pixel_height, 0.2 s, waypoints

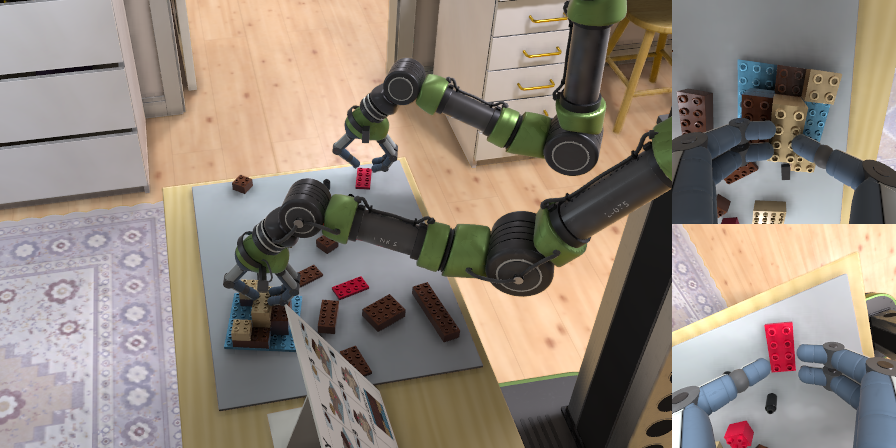R 64 1161 1415, 0 100 0, 100 0 -9, 24, tips 0 -21 129, 12 20 130, -12 20 130. L -128 1131 1011, -4 100 1, -100 -4 2, 15, tips 0 16 128, 12 -16 129, -12 -16 130. Base. Camera 1200, 0 68 73, 100 0 0

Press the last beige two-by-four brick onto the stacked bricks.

R365167038499499499501t500501500i500500500m500500500 L262299069499500497485t500499500i500501500m500501501 B500499500
